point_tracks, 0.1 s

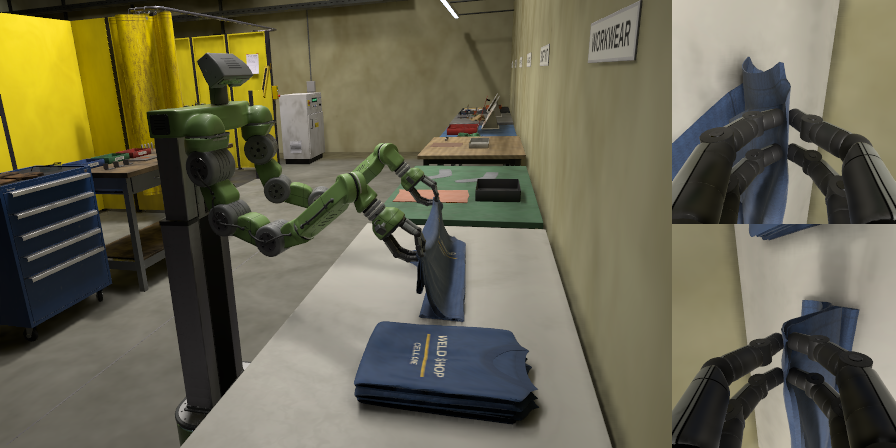R 222 76 1360, 72 69 2, -64 66 38, 0, tips 18 -6 147, 18 10 146, -18 10 147, -18 -7 147. L 371 -92 1915, 73 69 2, 64 -67 -38, 1, tips 18 9 147, 18 -7 146, -18 -8 146, -18 9 147. Base. Camera 1448, -5 -96 -28
0: (385.3, 220.4, 1.358)
1: (420.2, 248.8, 1.357)
2: (414.8, 253.7, 1.364)
3: (0.018, -0.006, 0.147)
4: (0.018, 0.010, 0.146)
5: (-0.018, 0.010, 0.147)
6: (-0.018, -0.007, 0.147)
10: (410.1, 176.9, 1.913)
11: (435.0, 196.9, 1.911)
12: (431.1, 200.6, 1.919)
13: (0.018, 0.009, 0.147)
14: (0.018, -0.007, 0.146)
15: (-0.018, -0.008, 0.146)
16: (-0.018, 0.009, 0.147)
base: (0.000, 0.000, 0.000)

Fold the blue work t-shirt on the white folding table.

0: (378.8, 225.2, 1.366)
1: (413.4, 253.5, 1.365)
2: (408.2, 258.2, 1.372)
3: (0.018, 0.019, 0.132)
4: (0.018, -0.025, 0.125)
5: (-0.018, -0.026, 0.124)
6: (-0.018, 0.028, 0.123)
10: (405.5, 180.4, 1.921)
11: (430.1, 200.4, 1.920)
12: (426.3, 204.0, 1.927)
13: (0.018, -0.016, 0.133)
14: (0.018, 0.027, 0.124)
15: (-0.018, 0.025, 0.125)
16: (-0.018, -0.027, 0.124)
